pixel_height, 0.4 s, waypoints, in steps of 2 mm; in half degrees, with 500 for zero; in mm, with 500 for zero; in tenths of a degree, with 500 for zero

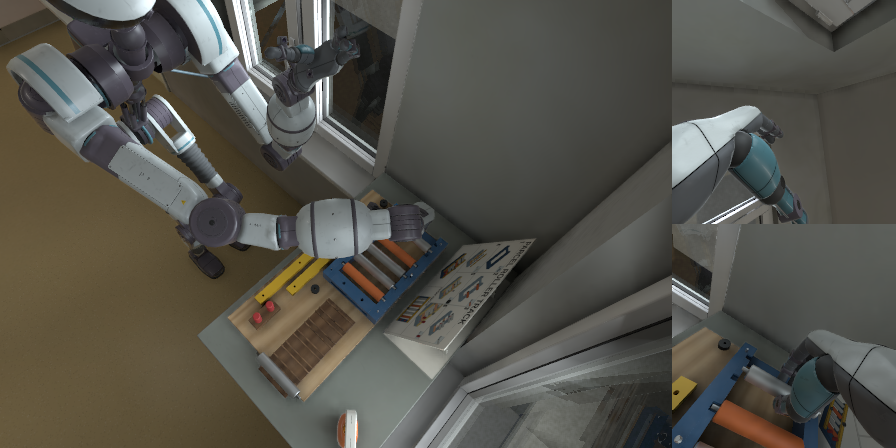R 249 1047 562, 0 100 0, 71 0 70, 22, tips 21 35 153, 29 77 154, 6 78 154. L -42 488 658, -27 -73 -63, -95 30 5, 119, tips 21 14 152, 30 -130 154, 6 -130 154. Base. Camera 1937, 2 87 49, 100 -2 0

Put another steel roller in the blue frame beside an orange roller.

R408232443500500500486t502521494i500489497m501493497 L307045725t500500500i500500500m500500500 B500501500
